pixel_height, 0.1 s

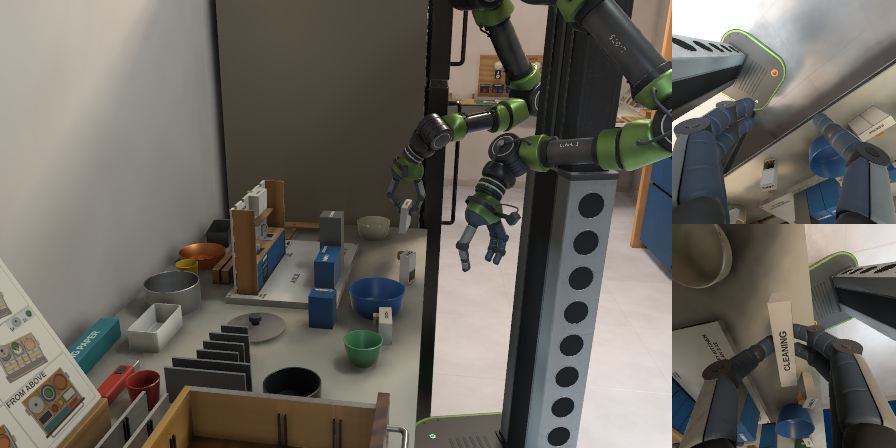R 199 502 1618, 0 100 0, 96 0 -28, 12, tips 0 -15 144, 12 14 147, -12 15 146. L 312 490 1197, 0 100 0, -82 0 -57, 65, tips 0 42 145, 12 -40 146, -12 -41 147. Base. Camera 640, 0 32 95, 100 0 0

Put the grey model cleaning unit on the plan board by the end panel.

R380202153501497499488t500518492i500483494m500484493 L479259150500500500501t500500500i500500500m500500499 B500500500
